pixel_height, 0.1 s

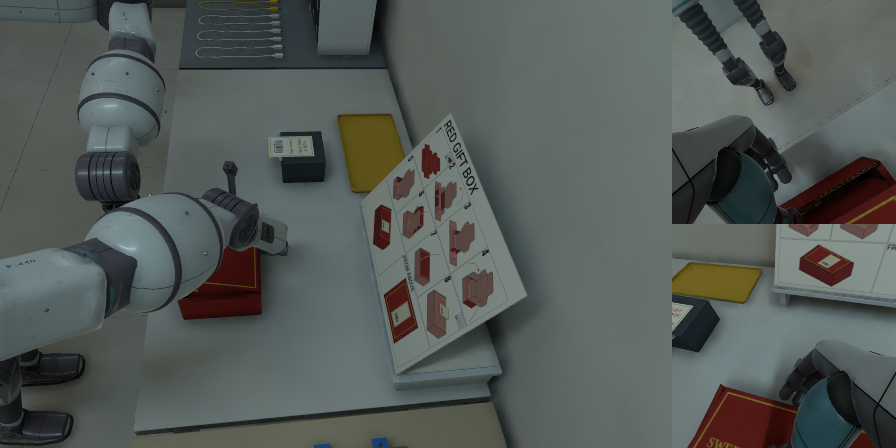R -120 857 646, -44 80 42, 90 43 12, 59, tips 22 19 152, 29 97 154, 5 99 154. L -282 872 619, 64 77 9, 76 -64 10, 32, tips 23 -32 153, 30 -85 154, 6 -84 154. Base. Camera 953, 6 77 63, 100 -8 0

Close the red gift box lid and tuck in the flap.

R247238093500500500502t497498501i500500500m500500500 L170248081500500501508t498508501i500500500m500500500 B500500500
